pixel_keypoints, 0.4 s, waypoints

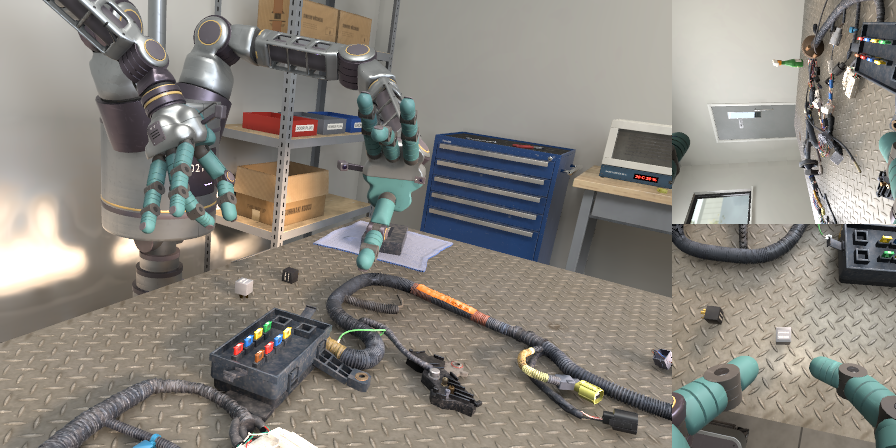R -247 -23 1094, 43 90 0, -34 16 -93, 54, tips 0 -43 231, 37 164 207, 0 40 235, -37 164 207. L 65 -45 933, -31 33 -89, -8 93 37, 202, tips 0 119 232, 37 -164 207, 0 -117 235, -37 -164 206. Camera 475, 11 -95 -28

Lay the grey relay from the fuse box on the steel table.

done
